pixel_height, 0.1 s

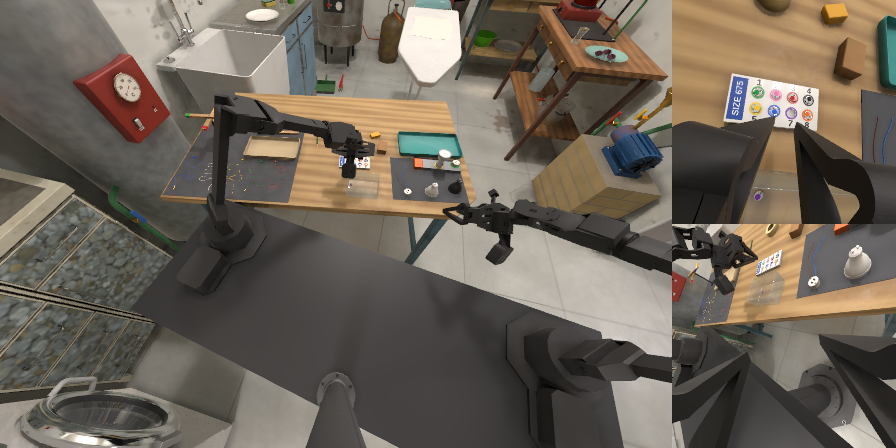R 324 511 350, -53 65 55, 85 43 31, 66. L 77 616 684, 17 86 48, 98 -8 -20, 19. Camera 691, 0 85 52, 100 0 0

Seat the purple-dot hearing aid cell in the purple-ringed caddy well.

R453211181500500500500 L356158081490467495500
